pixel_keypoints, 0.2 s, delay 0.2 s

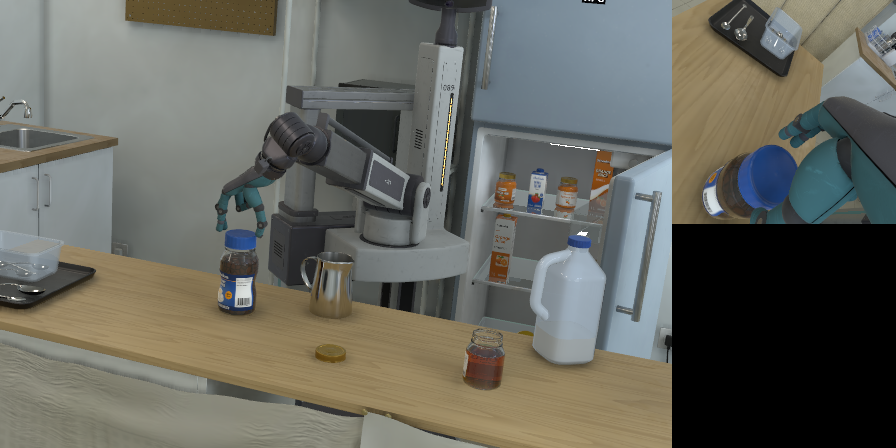R -196 8 1845, -3 97 24, -88 -14 46, 76, tips 15 2 122, 25 92 122, 6 94 123, -8 29 68, -18 31 61. Camera 670, 8 -96 -25

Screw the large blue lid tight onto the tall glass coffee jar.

R405415497430499518379502480t501495499i499505499m500505500r499502509l500501508
